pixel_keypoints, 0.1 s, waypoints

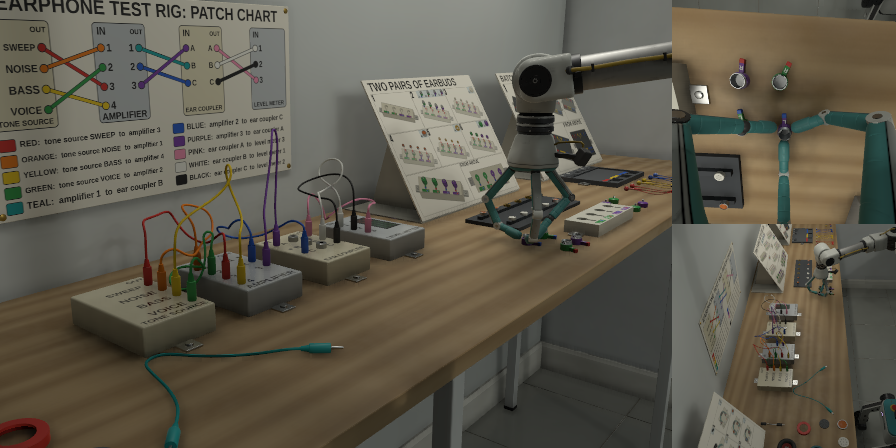R 327 47 1157, 1 97 24, -92 10 -38, 22, tips 0 -17 168, 15 9 167, -15 8 167. Base. Camera 318, 0 -97 -25

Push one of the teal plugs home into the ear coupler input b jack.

R694423496697526495680529497t500500500i500500500m500500500 B500500500
